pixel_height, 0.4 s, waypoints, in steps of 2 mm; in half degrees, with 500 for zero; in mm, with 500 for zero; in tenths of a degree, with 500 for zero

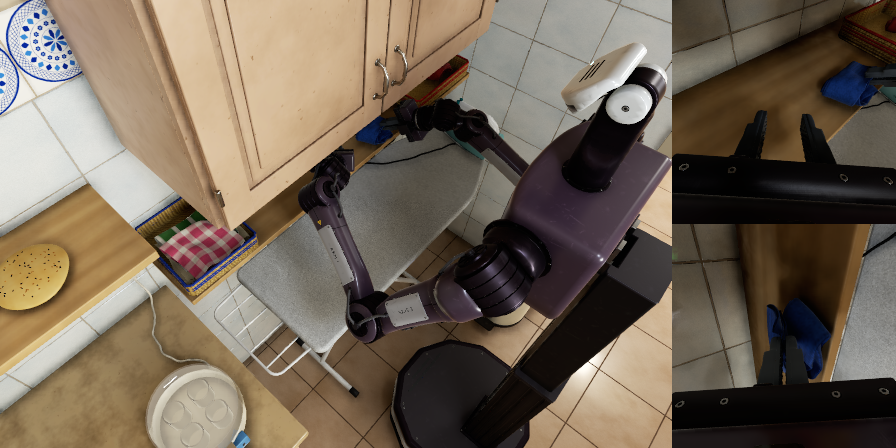R 131 960 1049, -70 56 45, 47 83 -31, 3. L -26 919 905, -2 50 87, 100 0 2, 35. Base. Camera 2140, -1 81 58, 100 2 0

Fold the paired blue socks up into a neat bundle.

R385125588492501487497 L331150610500501500500 B500500500
